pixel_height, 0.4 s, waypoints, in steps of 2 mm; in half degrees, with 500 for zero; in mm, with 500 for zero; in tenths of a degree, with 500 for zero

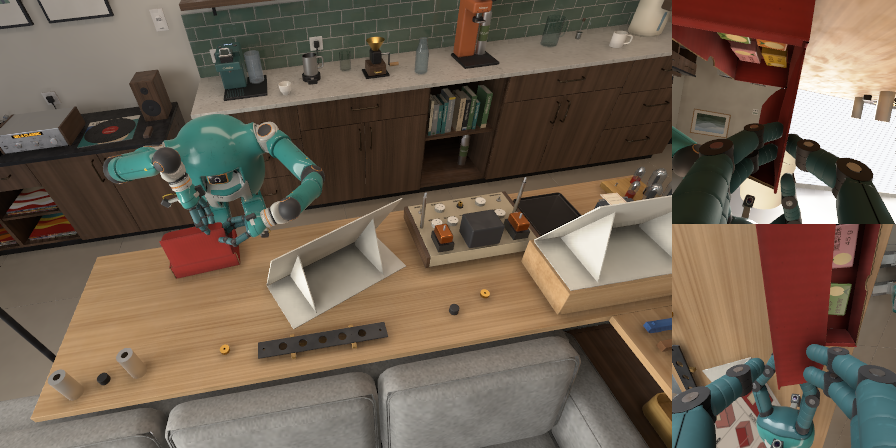R -455 790 867, 22 97 -10, -21 15 97, 38, tips 0 -27 145, 12 29 147, -12 26 146. L -420 841 863, -94 26 -22, 26 14 -96, 0, tips 0 7 144, 12 -8 146, -12 -12 145. Base. Camera 1854, -5 68 73, 100 7 0

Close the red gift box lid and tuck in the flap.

R206226530500500500502t500500500i500503501m500500500 L222236507499499499508t500505500i500495501m500497500 B500500500
